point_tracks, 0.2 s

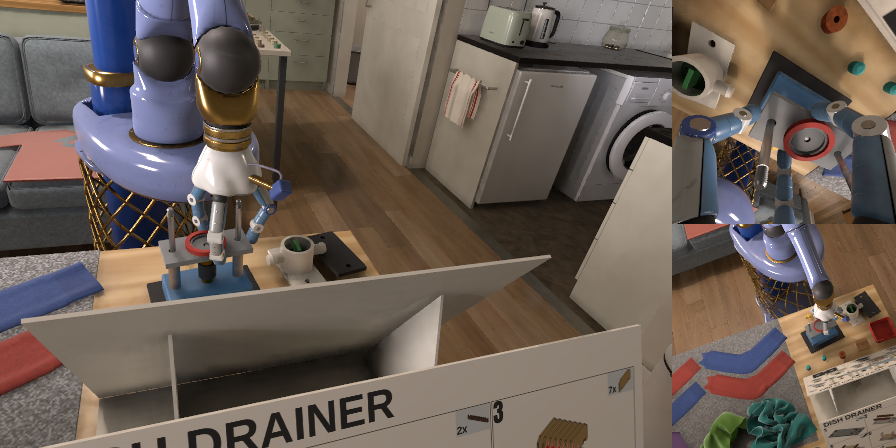R -158 22 665, -13 85 52, -88 15 -45, 61, tips 0 -35 146, 34 20 146, -34 20 147. Base. Camera 1285, 12 -85 -52
0: (226.7, 162.7, 0.603)
1: (253.0, 234.0, 0.684)
2: (198.1, 243.0, 0.647)
3: (0.000, -0.035, 0.146)
4: (0.034, 0.020, 0.146)
5: (-0.034, 0.020, 0.147)
base: (0.000, 0.000, 0.000)

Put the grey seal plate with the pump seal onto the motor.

0: (227.0, 170.8, 0.610)
1: (248.4, 241.3, 0.687)
2: (203.9, 248.9, 0.657)
3: (0.000, -0.029, 0.145)
4: (0.018, 0.015, 0.142)
5: (-0.017, 0.015, 0.142)
